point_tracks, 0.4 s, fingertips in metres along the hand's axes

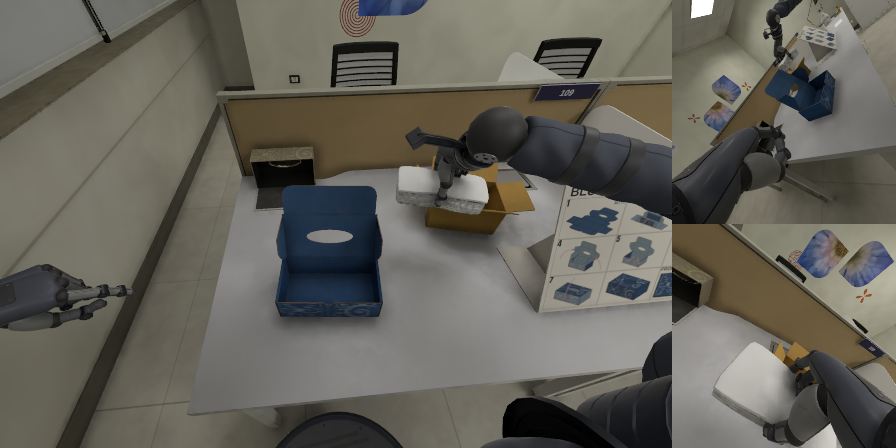R 222 -81 586, 1 63 78, 16 -77 62, 44, tips 16 5 124, 15 84 126, 6 45 63, -10 43 56, -22 42 51. L -407 143 450, 13 39 91, -78 61 -15, 0, tips 33 -78 94, 29 -110 121, 5 -40 64, -10 -38 59, -22 -37 54. Base. Head -12 48. Camera 607, 0 -67 -74
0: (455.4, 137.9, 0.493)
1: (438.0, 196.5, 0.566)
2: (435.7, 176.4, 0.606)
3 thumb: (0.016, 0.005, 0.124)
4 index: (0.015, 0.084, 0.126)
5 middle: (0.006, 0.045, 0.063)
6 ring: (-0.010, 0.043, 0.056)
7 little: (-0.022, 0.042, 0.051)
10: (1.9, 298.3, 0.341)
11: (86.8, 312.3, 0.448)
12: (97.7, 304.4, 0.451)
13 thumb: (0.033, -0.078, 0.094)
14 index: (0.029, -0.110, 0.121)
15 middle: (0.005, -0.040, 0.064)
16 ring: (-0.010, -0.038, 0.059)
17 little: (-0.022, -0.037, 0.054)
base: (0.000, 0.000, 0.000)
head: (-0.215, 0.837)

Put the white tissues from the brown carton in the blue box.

0: (455.4, 137.8, 0.493)
1: (437.7, 193.9, 0.571)
2: (435.9, 178.6, 0.601)
3 thumb: (0.017, 0.041, 0.118)
4 index: (0.018, 0.052, 0.120)
5 middle: (0.007, 0.046, 0.063)
7 little: (-0.021, 0.041, 0.051)
10: (1.8, 298.4, 0.341)
11: (86.8, 312.4, 0.448)
12: (97.7, 304.5, 0.451)
13 thumb: (0.033, -0.078, 0.095)
14 index: (0.029, -0.110, 0.122)
16 ring: (-0.010, -0.037, 0.060)
17 little: (-0.021, -0.038, 0.055)
base: (-0.027, 0.001, -0.064)
head: (-0.217, 0.837)
